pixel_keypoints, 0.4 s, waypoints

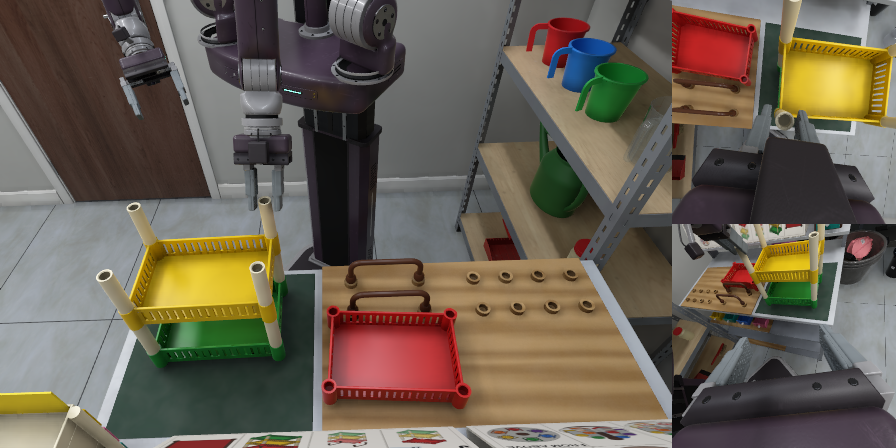R -394 -268 957, 40 91 -9, -90 38 -21, 94. L -129 -38 775, -1 96 28, -100 -2 5, 36. Base. Camera 803, -3 -71 -71

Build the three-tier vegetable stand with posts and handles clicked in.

R307252501350309501301333501 L438356452 B500500500
